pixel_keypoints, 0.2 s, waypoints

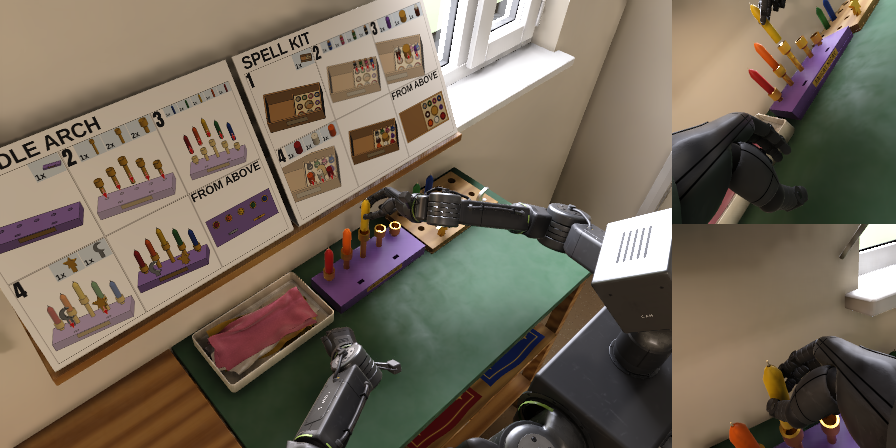R 72 -28 1283, -81 44 40, -5 -72 69, 14, tips 13 27 104, 20 53 105, 4 54 104, -8 36 47, -19 36 43. L 19 274 1157, -4 57 82, 23 81 -55, 38, tips 13 -14 105, 18 -64 105, 3 -64 105, -10 -65 102, -23 -67 92. Base. Camera 1091, 0 -70 -72

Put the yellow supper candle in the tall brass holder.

R574447500530487505529478497t501512496i499493498m500493497r500499500l500499501 L511658500511715498505672501t500500500i500500500m500500500r500501500l500500500 B500500500
